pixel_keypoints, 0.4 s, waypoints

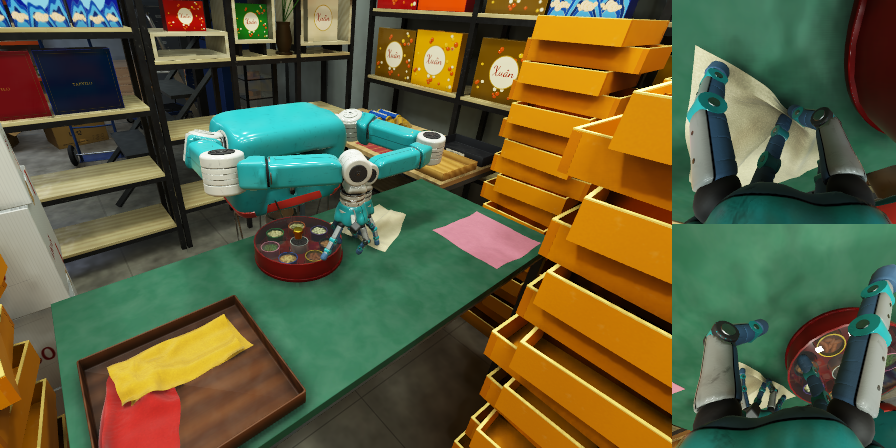R 34 54 926, -4 85 52, -74 -37 56, 50, tips 0 -31 123, 95 0 109, 0 32 123, -96 0 108. L 73 28 1158, -3 85 53, -70 35 -62, 0, tips 0 15 125, 75 0 122, 0 3 124, -81 0 120. Base. Camera 648, 4 -85 -52

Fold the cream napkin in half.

R515469500523539498501521502t500499500i502500499m500500500r500500500 L518463496512515495520511498t500469477i500500500m500538463r496500497 B500500500
